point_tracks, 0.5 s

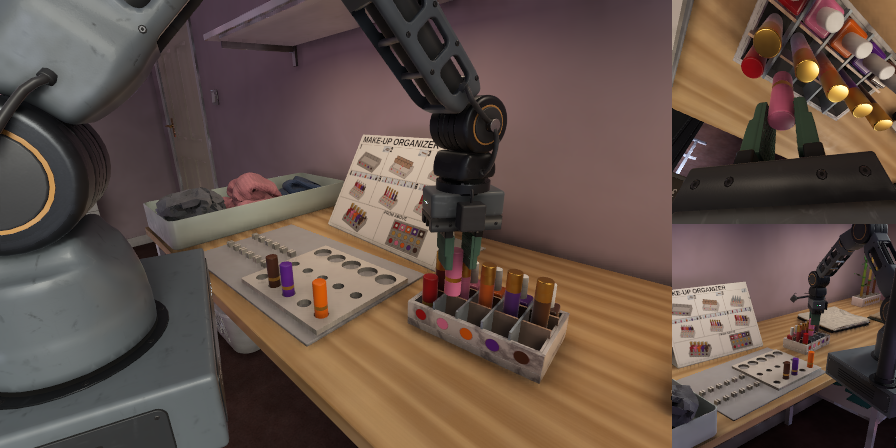R 178 49 504, 5 94 33, 100 -5 -2, 23. Base. Camera 358, -5 -94 -33
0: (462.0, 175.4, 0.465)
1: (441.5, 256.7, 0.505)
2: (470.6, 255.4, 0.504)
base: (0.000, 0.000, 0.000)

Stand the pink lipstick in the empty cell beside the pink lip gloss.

0: (458.8, 213.5, 0.482)
1: (446.9, 288.8, 0.522)
2: (460.1, 288.2, 0.522)
